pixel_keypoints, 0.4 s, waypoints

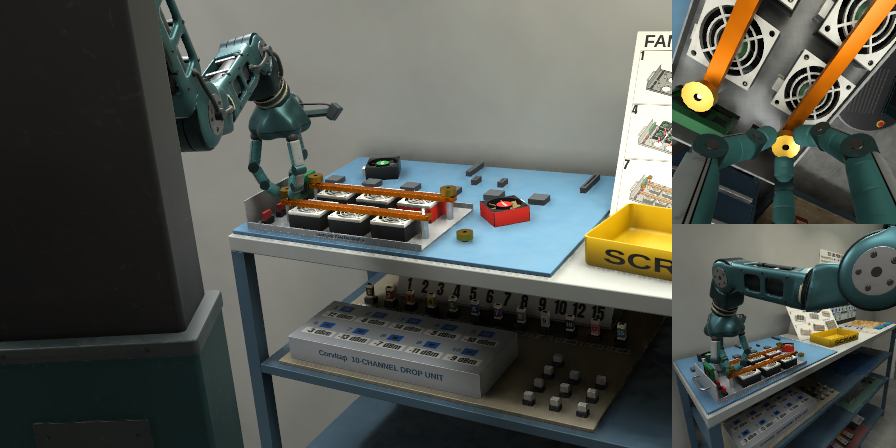R -80 -61 1601, 10 93 35, -49 35 -80, 19, tips 0 -16 152, 16 9 151, -16 9 152. Base. Camera 1444, -11 -93 -35

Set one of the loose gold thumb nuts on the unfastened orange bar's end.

R442339499458442491444445508t499511495i484495492m517490490
